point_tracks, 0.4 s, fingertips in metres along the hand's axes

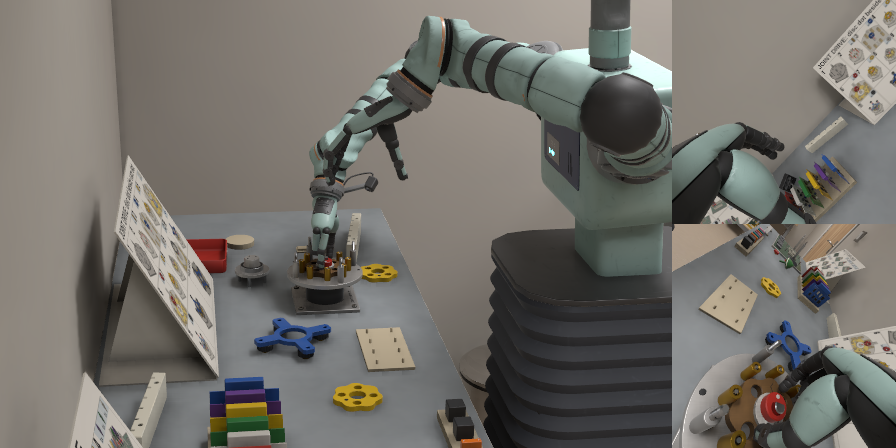R -20 65 2098, 0 94 34, -28 33 -90, 25, tips 13 13 104, 13 65 105, 5 37 62. L 42 -68 1533, -1 94 34, 99 -3 11, 81, tips 13 10 103, 18 -89 104, 3 -90 105. Base. Camera 859, 0 -94 -34
0: (324.4, 197.2, 2.057)
1: (327.7, 253.8, 2.118)
2: (320.9, 262.2, 2.078)
3 thumb: (0.013, 0.013, 0.104)
4 index: (0.013, 0.065, 0.105)
5 middle: (0.005, 0.037, 0.062)
10: (366.9, 87.3, 1.492)
11: (401.9, 172.4, 1.538)
12: (329.1, 174.4, 1.527)
13 thumb: (0.013, 0.010, 0.103)
14 index: (0.018, -0.089, 0.104)
15 middle: (0.003, -0.090, 0.105)
base: (0.000, 0.000, 0.000)

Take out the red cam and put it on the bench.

0: (324.4, 197.1, 2.057)
1: (327.0, 254.6, 2.114)
2: (321.6, 261.2, 2.082)
3 thumb: (0.013, 0.021, 0.104)
4 index: (0.013, 0.058, 0.105)
10: (367.0, 87.3, 1.492)
11: (401.9, 172.3, 1.538)
12: (329.1, 174.4, 1.528)
